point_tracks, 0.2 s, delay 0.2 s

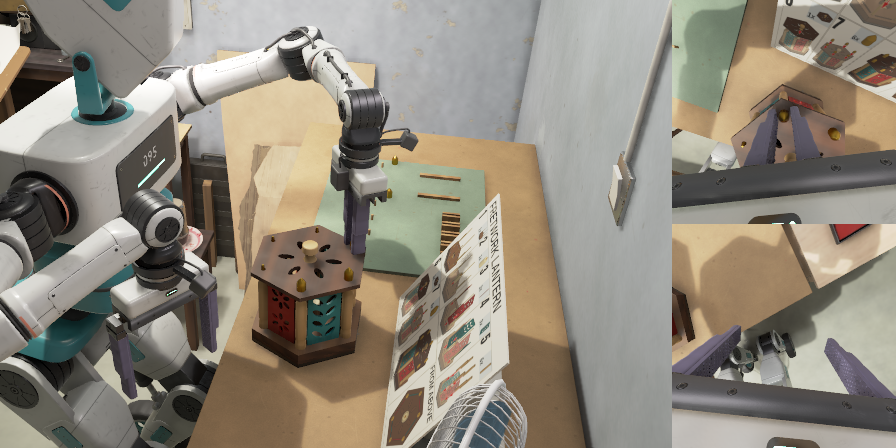R -242 206 1102, -4 83 56, -71 37 -59, 128. L 33 32 1329, -3 83 56, 38 53 -76, 21. Base. Camera 948, 4 -83 -56
0: (162.4, 300.6, 1.035)
1: (210.8, 339.9, 1.146)
2: (125.6, 388.7, 1.058)
10: (356.9, 182.9, 1.261)
11: (358.1, 247.4, 1.313)
12: (349.0, 234.9, 1.344)
base: (0.000, 0.000, 0.000)

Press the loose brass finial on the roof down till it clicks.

10: (357.3, 176.1, 1.254)
11: (359.6, 242.7, 1.303)
12: (348.4, 227.4, 1.340)
